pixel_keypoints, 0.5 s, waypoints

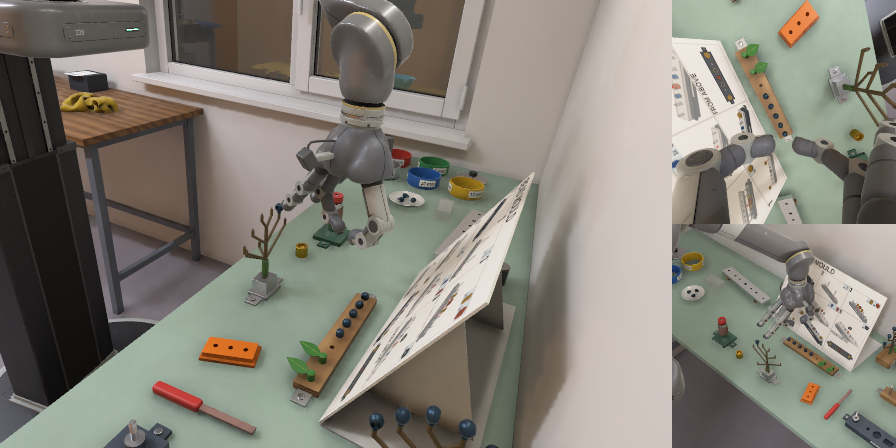R 16 18 681, -10 89 44, -61 -41 68, 19, tips 0 -23 158, 30 122 160, 0 20 160, -30 124 157. Camera 494, 9 -88 -46

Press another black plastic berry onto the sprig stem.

R521524504522635504504613508t500500500i500503497m500500500r500500500
